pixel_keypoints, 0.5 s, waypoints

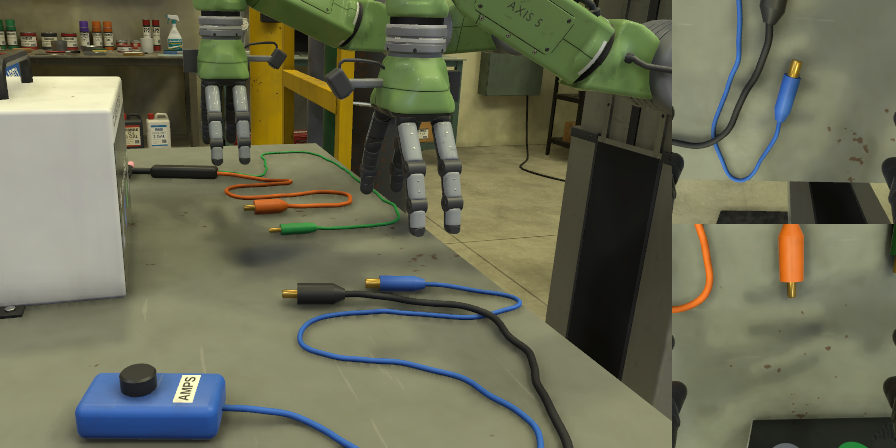R -162 -115 925, -2 95 31, 28 31 -91, 126, tips 18 -74 147, 18 74 147, -18 74 147, -18 -74 147. L 74 -25 674, -2 95 32, -28 -31 91, 126, tips 18 74 147, 18 -74 147, -18 -74 147, -18 74 147. Base. Camera 293, 3 -95 -31

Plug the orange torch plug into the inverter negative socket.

R413264513407376504420403521t500513500i500487500m500487500r500513500 L571294497527445475608490523t500487500i500513500m500513500r500487500 B500500500
